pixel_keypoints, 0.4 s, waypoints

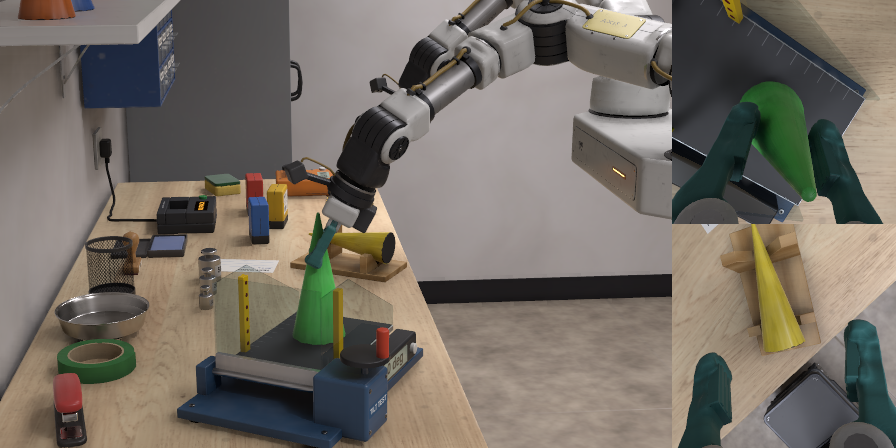R 96 -131 2021, -39 83 40, 46 -20 86, 69. L -26 41 1562, -46 84 29, 11 -27 96, 30. Camera 645, -1 -96 -27

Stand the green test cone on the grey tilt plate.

R577308500 L520436501482536498479549504
